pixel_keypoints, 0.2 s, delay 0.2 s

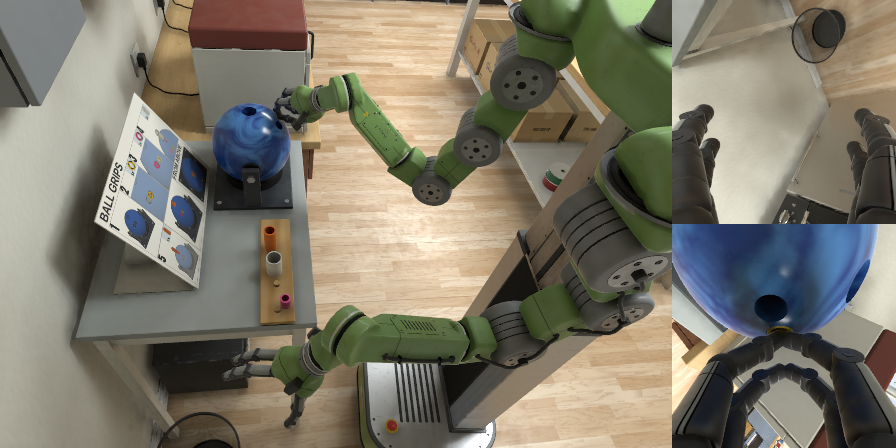R -141 -309 1183, -65 -4 76, -62 -56 -56, 0, tips 18 -5 146, 18 5 143, -18 6 146, -18 -5 146. L -136 315 820, -64 55 53, 73 66 18, 126, tips 18 74 147, 18 -74 147, -18 -74 147, -18 74 147. Camera 933, 9 -64 -77

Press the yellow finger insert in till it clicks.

R477320489453336491448328491t500507496i500493498m500490495r500510495 L462713502453782501395714502
